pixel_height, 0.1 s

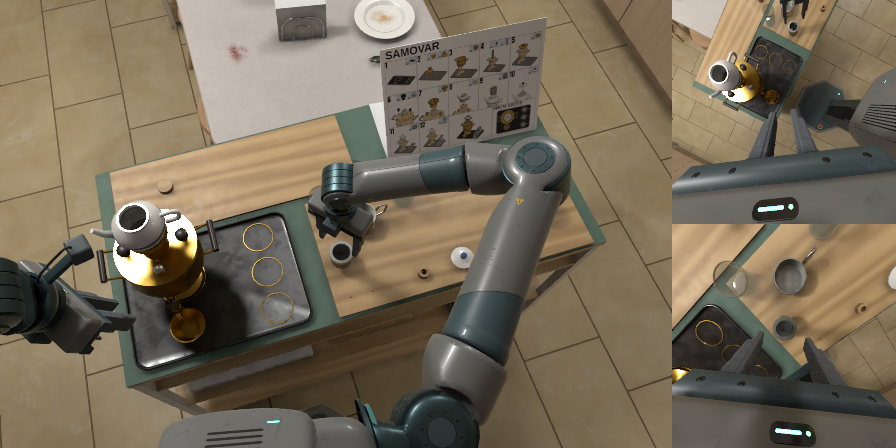R 6 1166 488, 0 100 -1, 85 0 -52, 75. L -321 798 219, 15 97 19, 79 0 -61, 26. Base. Camera 1294, 0 91 41, 100 0 0

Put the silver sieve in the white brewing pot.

R340247091500501500500 L116314497500500500500 B500500500
